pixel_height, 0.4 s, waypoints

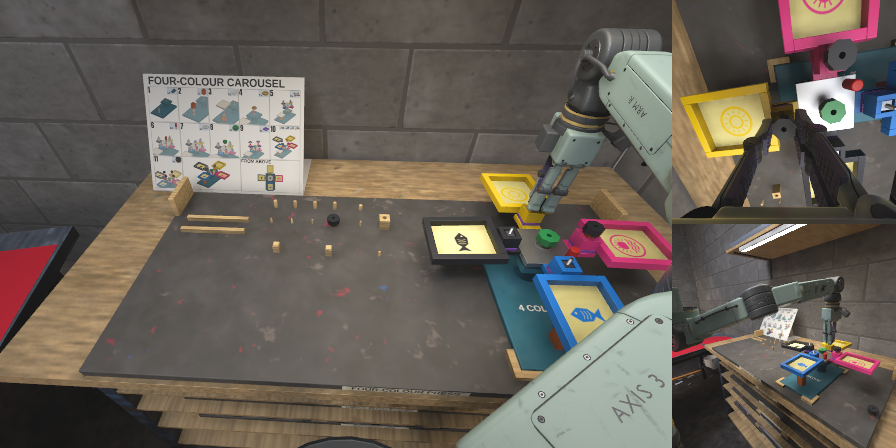R 389 383 490, 0 100 0, -20 0 -98, 27. Base. Camera 553, 0 68 73, 100 0 0

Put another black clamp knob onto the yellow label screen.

R539196168500606500474 B500500500
